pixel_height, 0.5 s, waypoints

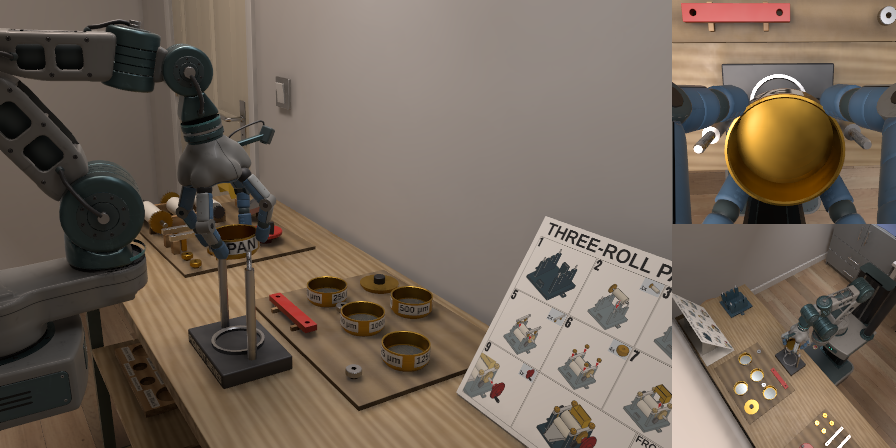R -158 344 938, 21 98 7, -24 12 -96, 75, tips 0 -46 157, 46 0 157, 0 49 158, -48 0 158. Base. Camera 562, 0 33 94, 100 -1 0

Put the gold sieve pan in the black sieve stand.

R235287124502499506485t500515496i476500493m500476493r524500493 B500500500
